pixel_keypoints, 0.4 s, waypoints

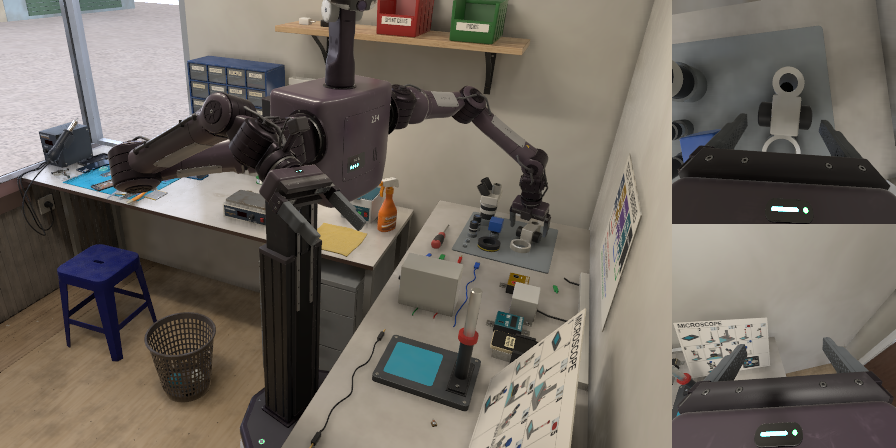R -1 6 804, 65 68 -34, -59 17 -79, 110. L 677 14 1844, 19 71 67, 78 31 -54, 104. Base. Camera 904, 3 -89 -46

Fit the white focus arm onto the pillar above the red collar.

R452429500 L692480514707525514673508514 B500500500
